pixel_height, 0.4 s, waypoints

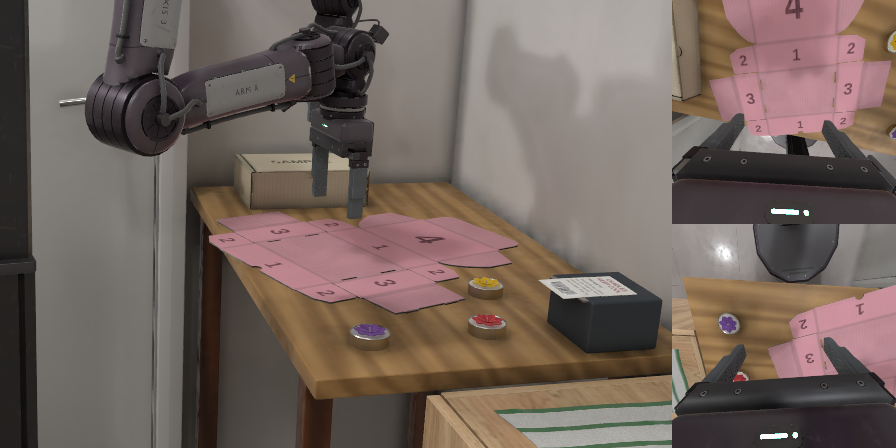R 24 415 1544, 0 100 0, -42 0 91, 110. L 8 360 1824, 0 100 0, 42 0 -91, 110. Base. Camera 581, 2 28 96, 100 -6 0

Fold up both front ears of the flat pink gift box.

R335197166500500500500 L327120221500500500500 B535472585
